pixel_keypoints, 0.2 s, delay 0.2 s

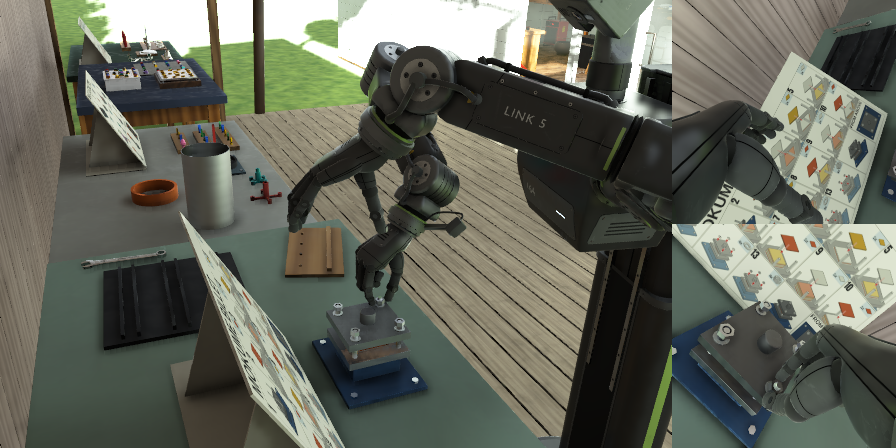R 70 117 976, 0 91 42, -88 20 -44, 8, tips 14 25 105, 13 53 106, 6 38 63, -8 35 56, -18 34 51. L 5 -2 730, 0 91 42, 98 9 -18, 81, tips 13 10 103, 18 -89 104, 3 -90 105, -11 -90 102, -24 -88 86. Base. Camera 619, 0 -91 -42

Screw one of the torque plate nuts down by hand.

R545508500548606498537610502t488506500i511494500m500500499r500500500l501500499 L503351500 B500500500
